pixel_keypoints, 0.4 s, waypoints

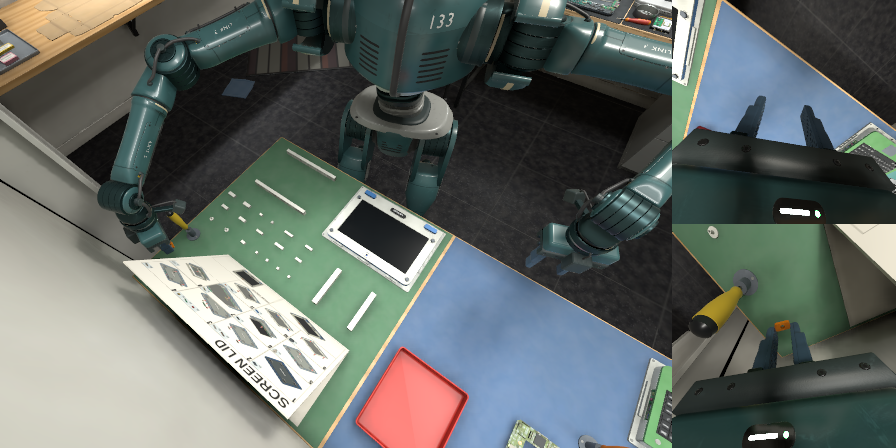R -439 55 803, -4 52 86, 59 70 -40, 19. L 438 85 647, 4 48 88, 96 24 -18, 50. Base. Camera 802, -4 -47 -88

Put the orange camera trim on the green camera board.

R375479507388514500391521511 L745523501 B500500500
